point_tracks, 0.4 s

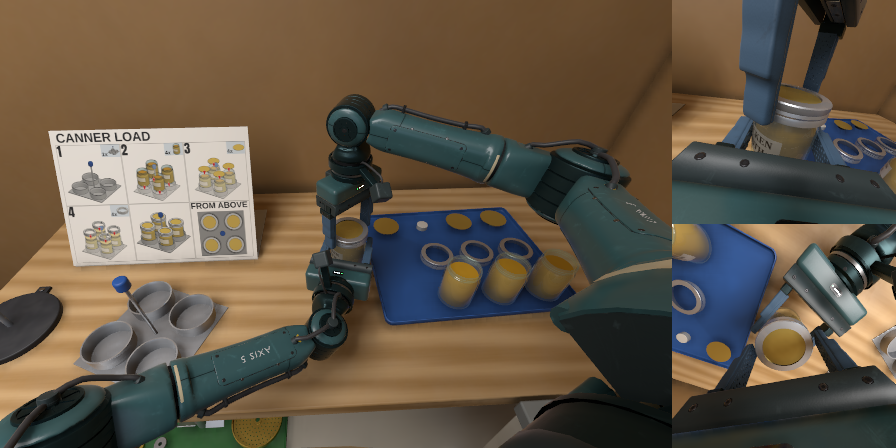R 24 11 581, 0 77 64, -73 44 -52, 81. L 28 35 621, 23 -63 74, 97 15 -17, 67. Base. Head -27 40. Camera 541, 0 -76 -65
0: (349.1, 173.1, 0.505)
1: (365.7, 217.2, 0.608)
2: (327.6, 241.4, 0.555)
10: (335.2, 287.2, 0.533)
11: (370.3, 243.7, 0.614)
12: (327.8, 236.8, 0.629)
base: (0.000, 0.000, 0.000)
head: (-0.478, 0.704)

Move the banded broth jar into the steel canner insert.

0: (348.6, 173.3, 0.503)
1: (348.5, 212.2, 0.619)
2: (346.1, 247.8, 0.542)
10: (335.1, 286.9, 0.532)
11: (367.8, 243.0, 0.614)
12: (330.0, 236.9, 0.627)
head: (-0.476, 0.704)
